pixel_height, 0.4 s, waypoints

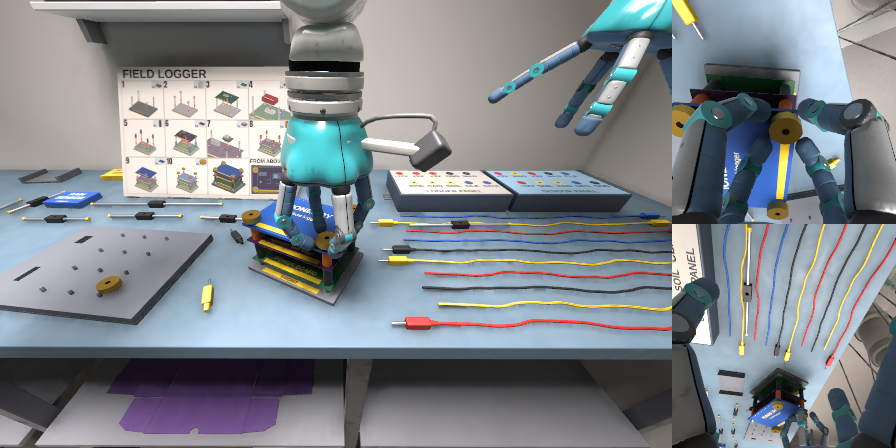R 301 54 307, -15 99 -2, -56 -10 -82, 116, tips 0 -65 123, 96 0 109, 0 65 123, -96 0 109. L -10 156 204, -1 100 0, 38 1 -93, 32, tips 0 23 123, 22 0 123, 0 -23 123, -22 0 123. Base. Head 0 34. Camera 258, 0 57 82, 100 0 0

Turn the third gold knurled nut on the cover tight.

R573121205500500500499i500500500m500500500r500500500 L326235103500397499501t500500500i500500500m500500500r500500500 B500500500
